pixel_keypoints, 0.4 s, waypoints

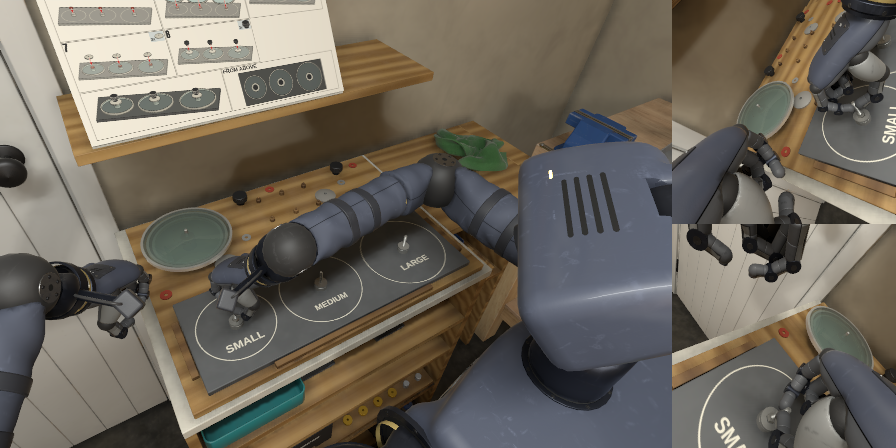R -175 151 728, -9 78 62, -83 -41 39, 0, tips 18 36 106, 19 52 108, 7 45 63, -10 42 56, -22 41 51. L -302 140 636, -5 73 68, -14 67 -73, 7, tips 17 -31 106, 18 -63 108, 6 -43 74, -10 -40 66, -22 -39 60. Base. Camera 671, 5 -73 -68

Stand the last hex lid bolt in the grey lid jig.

R394566488403637502393625503t501506497i501494496m500500500r500500500l500500500 L275558500294650498305624503t500500500i500500500m500500500r500500500l500500500 B500500500
